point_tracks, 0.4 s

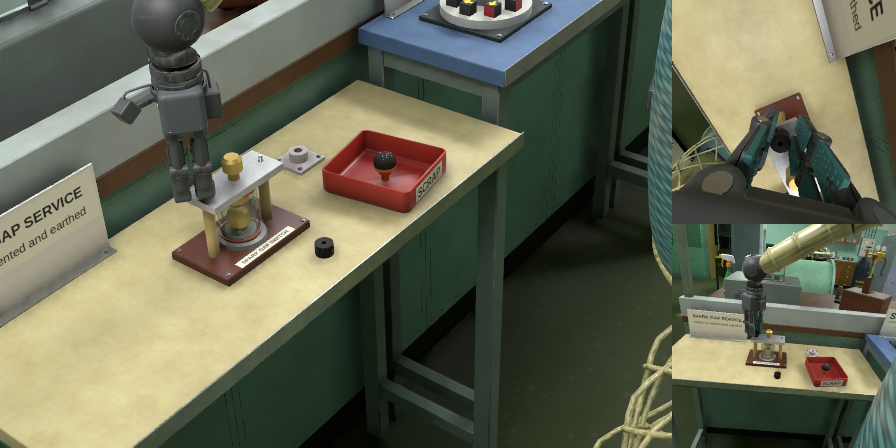R -187 -57 1457, 5 82 57, -20 -56 81, 24. Base. Camera 918, -6 -82 -58
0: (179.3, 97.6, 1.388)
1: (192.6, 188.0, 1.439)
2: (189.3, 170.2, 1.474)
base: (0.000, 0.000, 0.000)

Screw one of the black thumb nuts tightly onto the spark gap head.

0: (183.3, 93.2, 1.397)
1: (189.2, 177.7, 1.460)
2: (200.1, 171.0, 1.472)
